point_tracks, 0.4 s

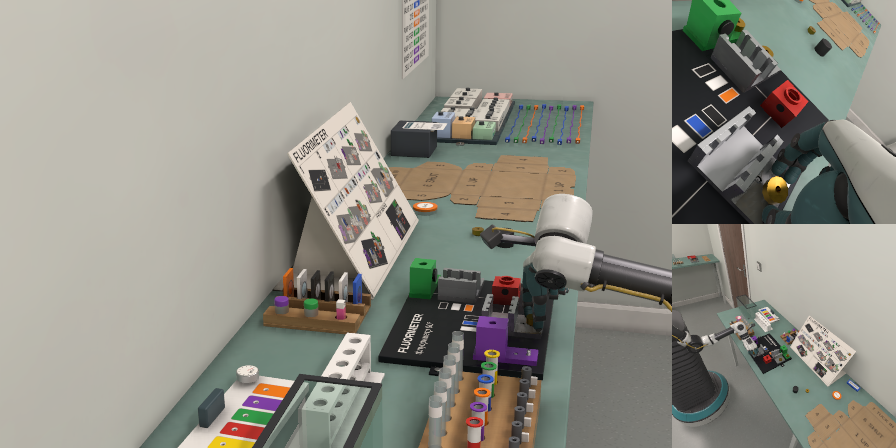R 323 149 1479, 2 94 34, 6 -34 94, 29, tips 15 24 124, 24 69 126, 6 68 125, -10 40 63, -22 40 57. Base. Camera 670, -3 -94 -34
0: (538.9, 245.7, 1.438)
1: (537.0, 321.6, 1.456)
2: (532.7, 308.6, 1.502)
3: (0.015, 0.024, 0.124)
4: (0.024, 0.069, 0.126)
5: (0.006, 0.068, 0.125)
6: (-0.010, 0.040, 0.063)
7: (-0.022, 0.040, 0.057)
base: (0.000, 0.000, 0.000)

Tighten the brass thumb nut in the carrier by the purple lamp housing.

0: (538.7, 246.0, 1.439)
1: (536.2, 320.5, 1.461)
2: (532.9, 310.1, 1.497)
3: (0.015, 0.030, 0.124)
4: (0.024, 0.062, 0.126)
5: (0.006, 0.064, 0.125)
6: (-0.010, 0.040, 0.066)
7: (-0.021, 0.039, 0.059)
